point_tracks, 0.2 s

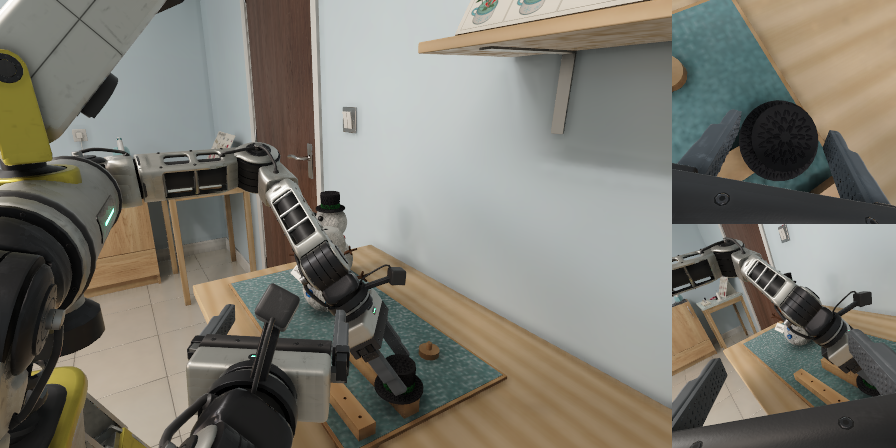R -56 103 423, 4 -25 97, 100 4 -3, 110. L 102 233 640, 58 81 13, -22 31 -92, 76. Base. Camera 498, -2 -95 -31
0: (255.7, 393.7, 0.306)
1: (222.5, 316.1, 0.425)
2: (343.2, 322.4, 0.420)
10: (355.9, 309.4, 0.625)
11: (395.8, 387.3, 0.596)
12: (400.3, 349.2, 0.684)
base: (0.000, 0.000, 0.000)

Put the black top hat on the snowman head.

0: (255.6, 393.7, 0.306)
1: (222.3, 316.1, 0.425)
2: (343.0, 322.4, 0.420)
10: (355.8, 313.8, 0.628)
11: (395.6, 391.6, 0.599)
12: (400.1, 353.1, 0.687)
